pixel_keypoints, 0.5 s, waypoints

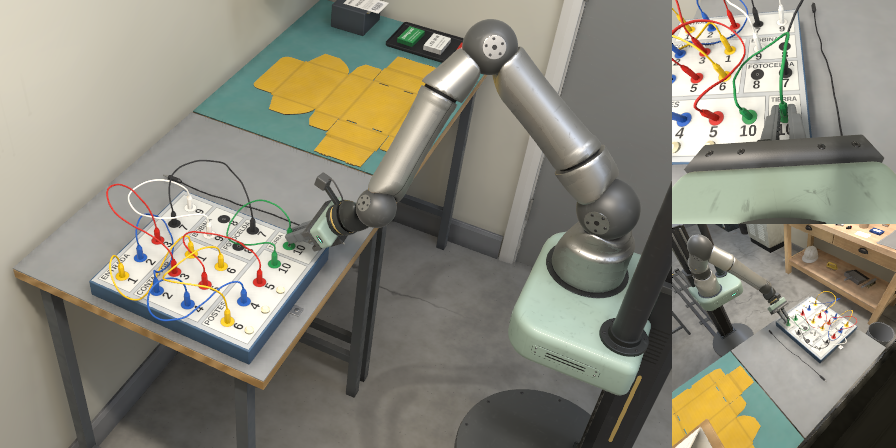R -86 22 1778, -73 24 64, 41 -59 69, 11. Camera 1284, 6 -74 -67

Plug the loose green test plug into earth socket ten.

R500498503455523505459514501
